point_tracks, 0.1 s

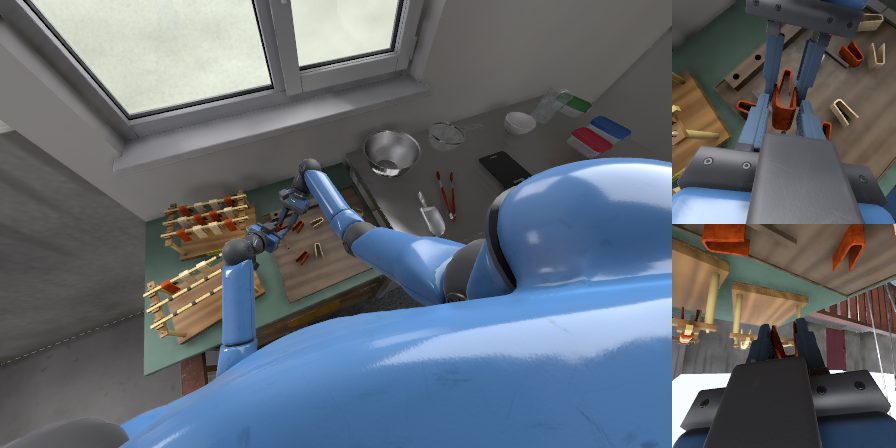R -189 2 831, -45 83 34, 86 51 -10, 29. L -202 18 798, 25 -26 93, 86 50 -9, 35. Base. Camera 878, 0 -51 -86
0: (296.9, 195.6, 0.791)
1: (278.6, 220.3, 0.834)
2: (289.6, 227.0, 0.829)
10: (259.2, 239.1, 0.685)
11: (284.8, 232.1, 0.795)
12: (271.9, 224.3, 0.800)
base: (0.000, 0.000, 0.000)

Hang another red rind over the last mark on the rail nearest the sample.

0: (296.9, 195.6, 0.791)
1: (278.9, 220.4, 0.834)
2: (289.4, 226.9, 0.829)
10: (259.3, 239.4, 0.686)
11: (283.2, 231.2, 0.796)
12: (273.5, 225.4, 0.799)
